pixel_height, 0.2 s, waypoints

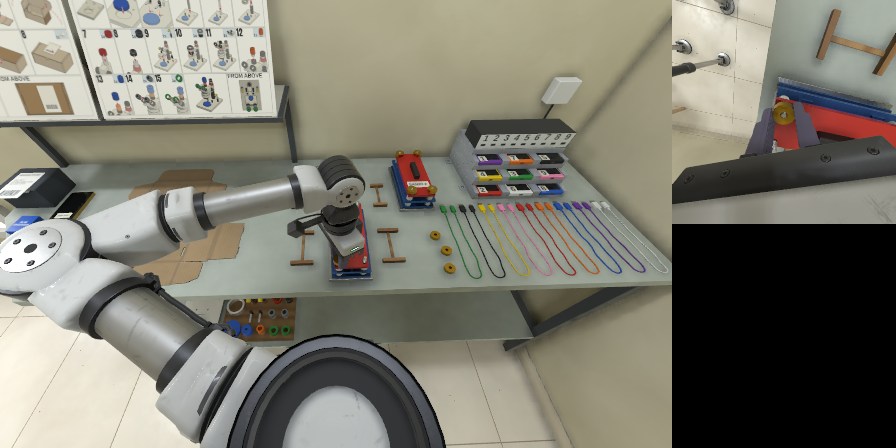R 7 487 309, 0 100 0, -48 0 87, 25. Base. Head 0 50. Camera 577, 0 77 64, 100 0 0

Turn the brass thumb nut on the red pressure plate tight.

R338257090500553500492 B500500500 E501500
